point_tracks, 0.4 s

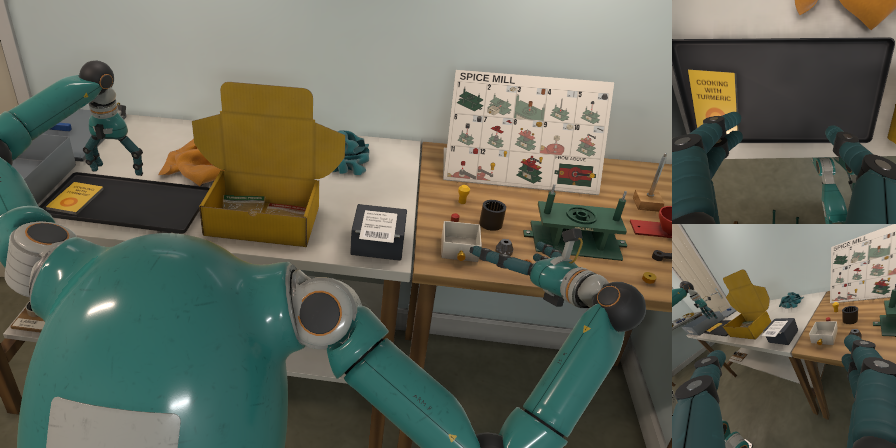R 312 51 1122, -43 -30 85, 89 4 46, 126, tips 0 -75 146, 12 74 147, -12 74 147. L -531 -140 1533, -3 78 62, 97 16 -16, 93, tips 0 56 146, 12 -55 147, -12 -55 147. Base. Camera 1702, 3 -82 -57
0: (560.2, 276.6, 1.019)
1: (478.4, 250.9, 1.088)
2: (540.6, 252.2, 1.155)
3: (0.000, -0.075, 0.146)
4: (0.012, 0.074, 0.147)
5: (-0.012, 0.074, 0.147)
10: (106.3, 122.0, 1.458)
11: (137.7, 169.0, 1.524)
12: (95.0, 162.2, 1.542)
13: (0.000, 0.056, 0.146)
14: (0.012, -0.055, 0.147)
15: (-0.012, -0.055, 0.147)
base: (0.000, 0.000, 0.000)

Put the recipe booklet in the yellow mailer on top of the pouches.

0: (560.1, 276.5, 1.020)
1: (478.3, 250.9, 1.088)
2: (540.6, 252.1, 1.156)
10: (71.4, 121.6, 1.486)
11: (102.5, 169.0, 1.546)
12: (61.0, 162.0, 1.566)
